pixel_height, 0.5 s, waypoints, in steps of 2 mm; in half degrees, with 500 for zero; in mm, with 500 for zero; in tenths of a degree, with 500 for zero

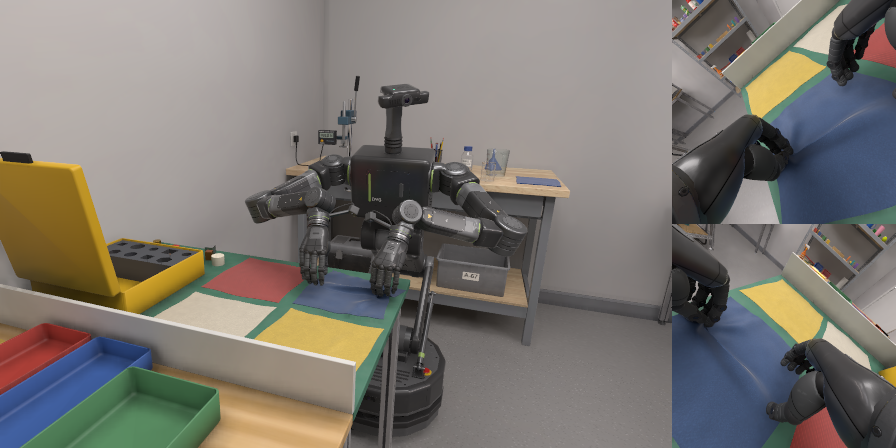R -30 484 1105, 7 100 -4, -17 -2 -99, 60, tips 15 10 124, 21 84 125, 4 84 126, -12 85 122, -28 87 110. L 127 499 1052, -8 100 0, 47 3 88, 0, tips 14 -52 119, 22 -57 126, 3 -58 125, -13 -52 121, -28 -54 109. Base. Camera 1307, 1 29 96, 100 -2 0

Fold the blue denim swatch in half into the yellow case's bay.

R321274411500500500501t500500500i500500500m500500500r500500500l500500500 L379282412t506475483i497523489m501511495r500500500l500500500 B500500500
